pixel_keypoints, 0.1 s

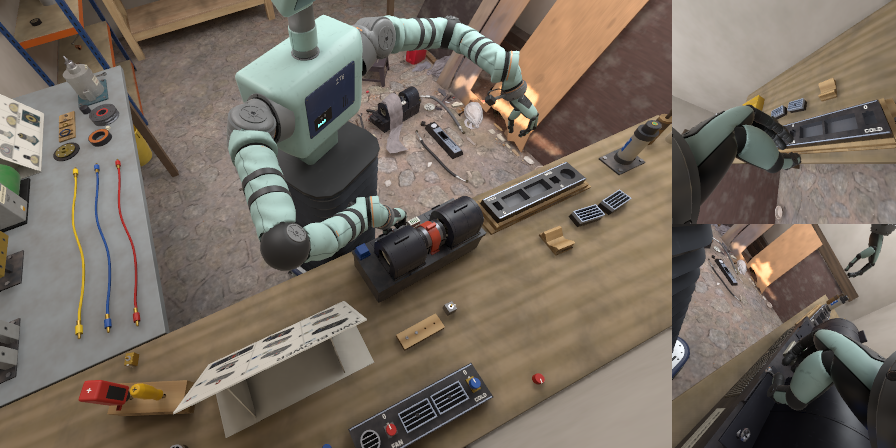R 174 16 1020, 11 58 80, 83 -51 25, 7, tips 15 25 90, 15 53 91, 5 37 63. L 541 -277 1022, 8 54 84, -86 -39 33, 16, tips 12 -25 105, 18 -53 105, 3 -53 105. Base. Camera 992, -8 -54 -84

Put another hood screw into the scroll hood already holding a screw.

R558472506554511507559506505t500500500i500500500m500500500 L695310500671357501687364499t500500500i500500500m500500500 B500500500
